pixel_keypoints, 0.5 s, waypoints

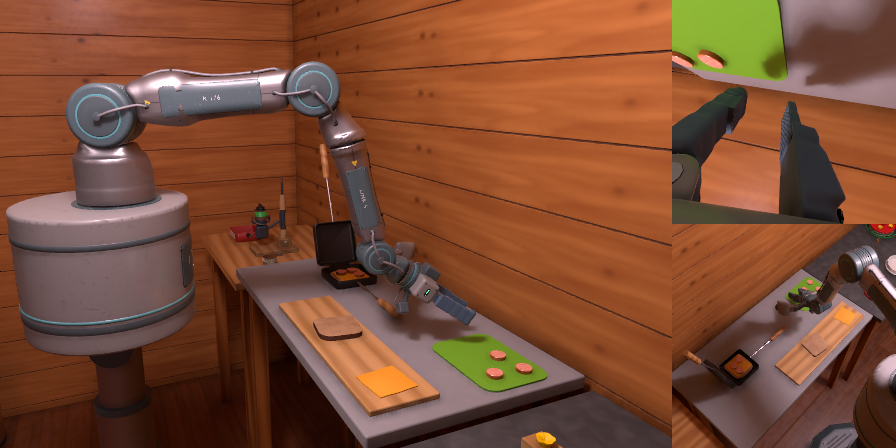R 289 193 1246, 82 50 28, -15 -29 95, 46. Base. Camera 568, 0 -97 -24

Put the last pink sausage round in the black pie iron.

R611619450659673435652651439
